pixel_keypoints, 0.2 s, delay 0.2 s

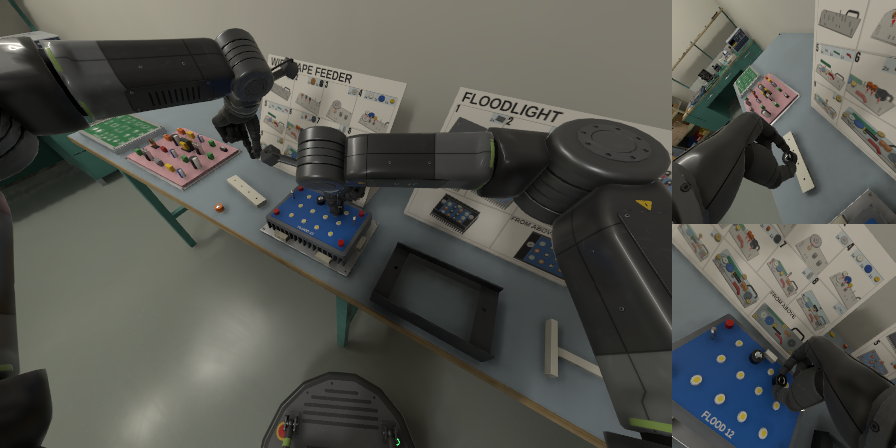R 6 -41 522, 1 64 77, 36 -72 59, 7, tips 15 30 124, 15 61 125, 7 43 71, -10 41 63, -21 39 57. L -206 -182 549, 1 63 77, 73 53 -44, 9, tips 15 -28 124, 16 -59 126, 6 -45 62, -10 -43 56, -22 -42 51. Base. Head 4 42. Camera 450, -1 -63 -77

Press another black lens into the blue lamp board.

R501395463500468475503460467t501512497i502489497m500500496r500500496l500500497 L398310500418390503413386496t503488497i502512496m500500500r500500500l500500500 B500500500
